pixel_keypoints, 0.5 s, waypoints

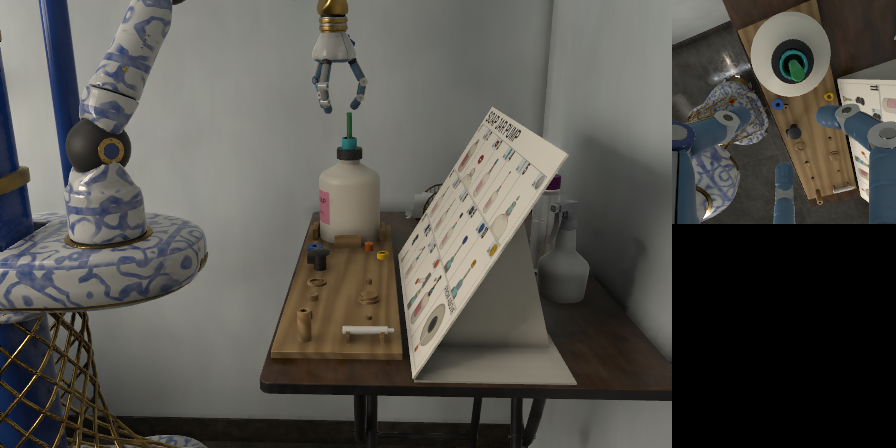R -1 -258 1372, 3 95 32, 61 24 -76, 64, tips 0 -40 146, 35 19 146, -34 20 146. Base. Camera 476, -1 -96 -29

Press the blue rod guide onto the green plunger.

R482296482463381466503384497t500501500i500500500m500500500 B500500500
